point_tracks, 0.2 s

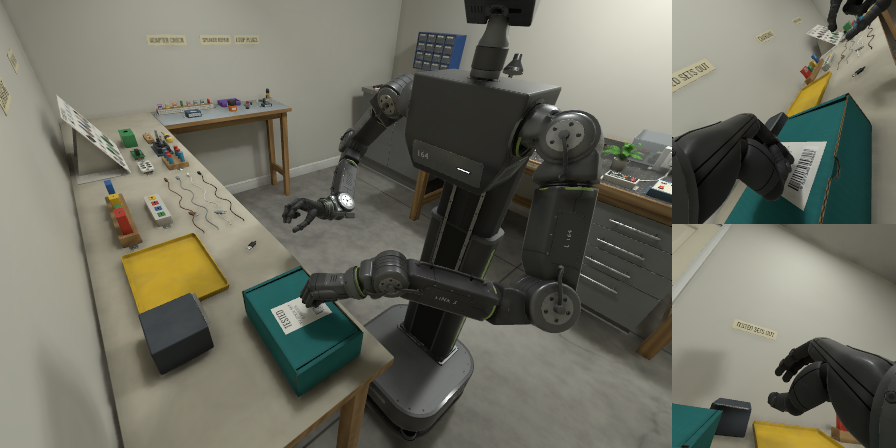R -117 1 820, -53 71 -47, -49 -71 -51, 21, tips 12 22 105, 20 56 105, 5 57 105, -8 34 56, -18 33 50. L -54 173 681, -41 72 56, 90 42 12, 0, tips 18 -37 68, 14 -41 105, 6 -37 62, -9 -34 56, -19 -33 50. Base. Camera 627, 4 -82 -57
0: (316.4, 193.7, 0.876)
1: (295.5, 228.7, 0.830)
2: (286.8, 217.8, 0.809)
3: (0.012, 0.022, 0.105)
4: (0.020, 0.056, 0.105)
5: (0.005, 0.057, 0.105)
6: (-0.008, 0.034, 0.056)
7: (-0.018, 0.033, 0.050)
10: (332.9, 266.4, 0.614)
11: (315.0, 302.8, 0.682)
12: (306.8, 299.3, 0.680)
13: (0.018, -0.037, 0.068)
14: (0.014, -0.041, 0.105)
15: (0.006, -0.037, 0.062)
16: (-0.009, -0.034, 0.056)
17: (-0.019, -0.033, 0.050)
base: (0.000, 0.000, 0.000)

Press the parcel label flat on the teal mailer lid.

0: (316.3, 193.8, 0.876)
1: (295.5, 228.9, 0.830)
2: (286.7, 217.9, 0.809)
5: (0.005, 0.056, 0.105)
6: (-0.008, 0.034, 0.055)
10: (338.5, 267.4, 0.626)
11: (320.4, 303.0, 0.694)
12: (312.4, 299.5, 0.692)
13: (0.017, -0.038, 0.068)
14: (0.015, -0.040, 0.104)
